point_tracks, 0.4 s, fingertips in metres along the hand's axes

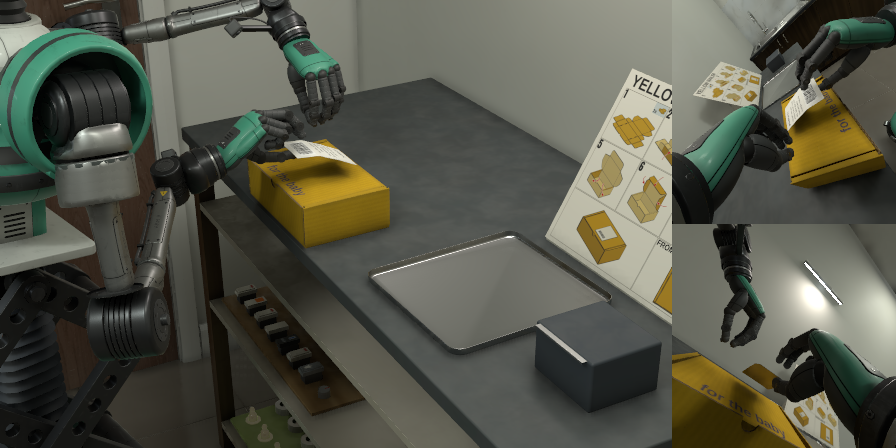R -72 -136 1862, 85 16 49, 30 -93 -20, 22, tips 15 27 124, 24 65 125, 6 64 125, -10 41 66, -21 39 60. L -40 -188 1975, 13 94 31, -53 -20 83, 4, tips 15 -37 124, 21 -56 126, 4 -56 125, -12 -57 122, -27 -59 109. Base. Camera 1679, -3 -89 -45
0: (226.6, 126.3, 1.803)
1: (288.1, 153.2, 1.867)
2: (295.3, 129.3, 1.858)
3 thumb: (0.015, 0.027, 0.124)
4 index: (0.024, 0.065, 0.125)
5 middle: (0.006, 0.064, 0.125)
6 ring: (-0.010, 0.041, 0.066)
7 little: (-0.021, 0.039, 0.060)
10: (302.9, 48.9, 1.938)
11: (308.8, 115.4, 1.985)
12: (315.8, 117.1, 1.965)
13 thumb: (0.015, -0.037, 0.124)
14 index: (0.021, -0.056, 0.126)
15 middle: (0.004, -0.056, 0.125)
16 ring: (-0.012, -0.057, 0.122)
17 little: (-0.027, -0.059, 0.109)
base: (0.000, 0.000, 0.000)

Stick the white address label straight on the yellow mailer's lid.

0: (226.6, 126.7, 1.803)
1: (288.1, 153.4, 1.866)
2: (295.3, 129.7, 1.858)
3 thumb: (0.015, 0.028, 0.125)
6 ring: (-0.010, 0.041, 0.065)
10: (302.8, 48.8, 1.938)
11: (308.7, 115.3, 1.985)
12: (315.8, 117.0, 1.965)
15 middle: (0.004, -0.057, 0.126)
